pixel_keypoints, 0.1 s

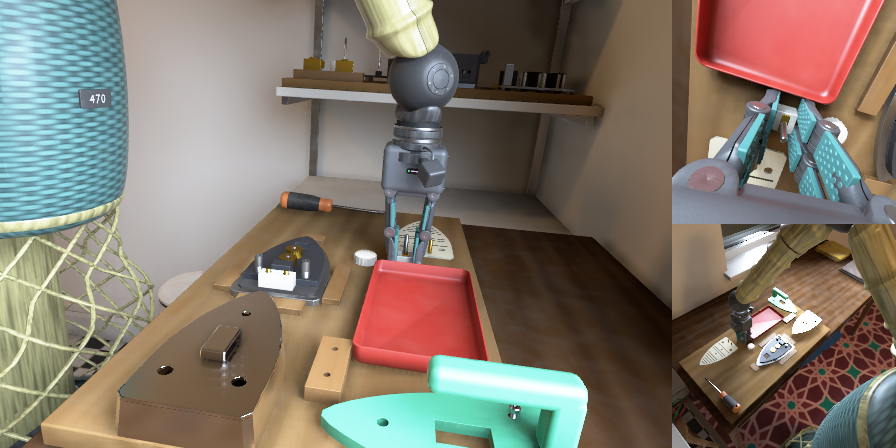R 98 36 658, -5 95 30, -99 -10 14, 21. Camera 280, 5 -95 -31

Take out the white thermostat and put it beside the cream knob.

R577414501575540504560538499
